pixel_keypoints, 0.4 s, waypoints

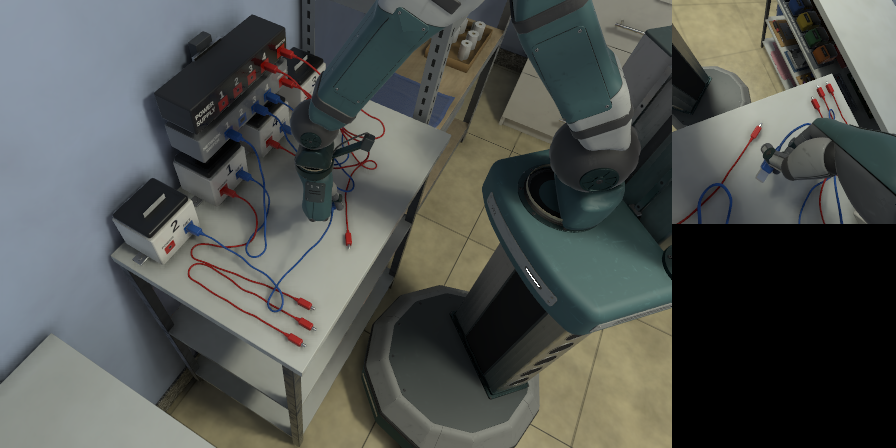R -24 -46 930, 4 -4 100, -14 99 5, 0, tips 48 55 113, 20 46 120, 6 40 64. Base. Camera 841, 5 -56 -82

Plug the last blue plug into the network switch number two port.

R500411462475417457480432459t489502502i501498499m500500500 B500500500
